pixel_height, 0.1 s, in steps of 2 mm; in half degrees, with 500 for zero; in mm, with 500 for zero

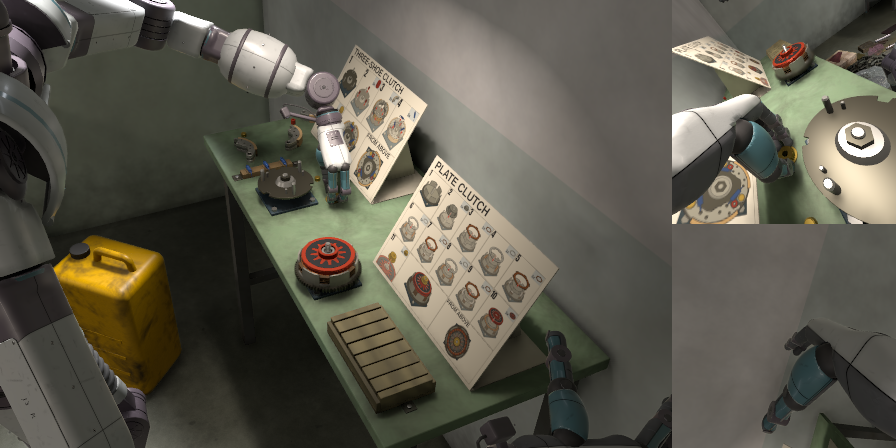R 313 595 505, 44 -11 89, 88 24 -40, 119, tips 21 -14 152, 30 130 154, 6 130 155. L -5 965 1397, 1 100 -4, -38 4 92, 22, tips 21 -31 154, 34 -73 155, 9 -74 154. Camera 1827, 0 61 80, 100 0 0

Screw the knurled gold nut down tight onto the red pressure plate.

R615374616t500500500 L332189436499499500484t502482495i498508498m499505498
